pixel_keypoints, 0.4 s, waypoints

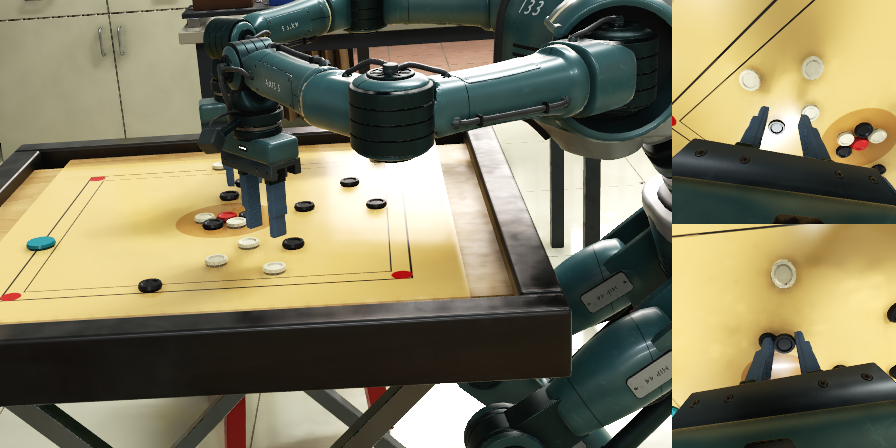R -139 -73 1700, 7 94 34, 99 -11 10, 30. L -91 -2 1455, 6 94 34, -64 -23 74, 42. Base. Camera 527, -7 -94 -34

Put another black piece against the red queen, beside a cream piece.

R373334465367454467397451463 L430400465423528465456544466 B500500500
